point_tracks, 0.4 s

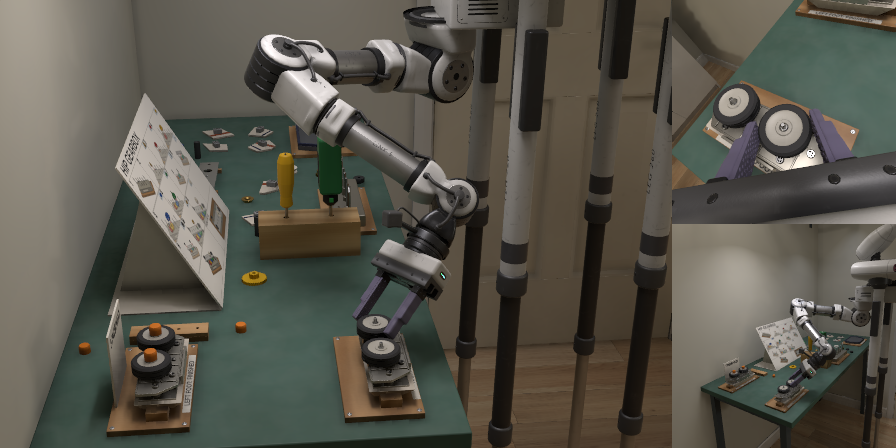R 60 146 1397, -56 80 -23, -69 -29 67, 55. Base. Camera 781, -1 -91 -41
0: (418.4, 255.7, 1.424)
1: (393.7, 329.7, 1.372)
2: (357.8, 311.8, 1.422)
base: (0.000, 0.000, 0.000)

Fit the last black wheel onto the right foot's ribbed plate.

0: (418.4, 255.7, 1.424)
1: (397.5, 331.6, 1.367)
2: (354.3, 310.0, 1.427)
